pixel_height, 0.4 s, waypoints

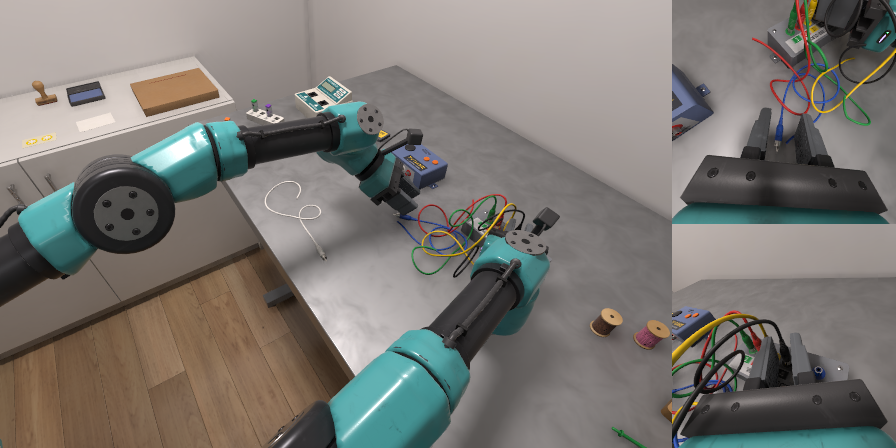R 331 507 473, 48 16 86, 88 0 -48, 18. L 144 512 568, 74 64 -20, -26 0 -97, 32. Camera 567, 0 72 70, 100 0 0

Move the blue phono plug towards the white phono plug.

R517232060500500500507 L408201049500500500485
